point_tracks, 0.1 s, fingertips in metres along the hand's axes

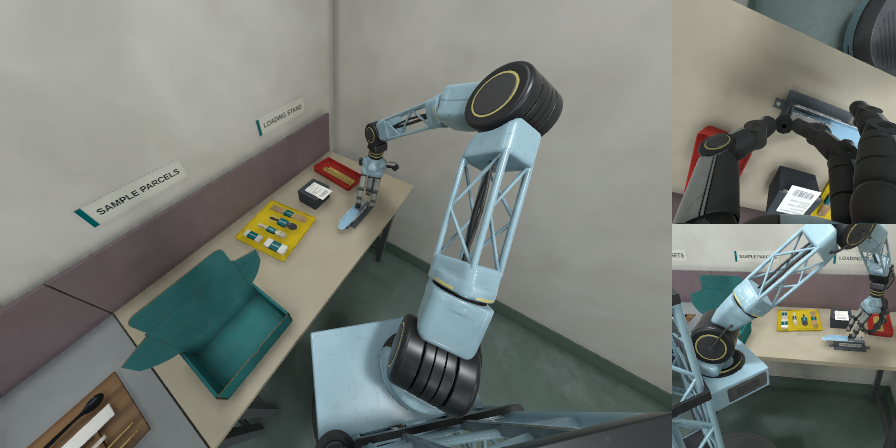R 160 -165 1046, 0 63 78, -31 74 -60, 19, tips 0 -22 175, 30 94 177, 0 20 177, -30 95 176. Camera 818, 0 -64 -77
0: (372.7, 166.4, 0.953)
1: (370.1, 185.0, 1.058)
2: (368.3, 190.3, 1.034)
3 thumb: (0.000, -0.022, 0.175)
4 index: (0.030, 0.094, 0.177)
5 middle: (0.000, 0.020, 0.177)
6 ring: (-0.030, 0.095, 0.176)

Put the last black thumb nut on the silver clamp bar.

0: (368.7, 169.1, 0.947)
1: (365.0, 188.5, 1.048)
2: (366.1, 192.1, 1.033)
3 thumb: (0.000, -0.014, 0.173)
5 middle: (0.000, 0.007, 0.173)
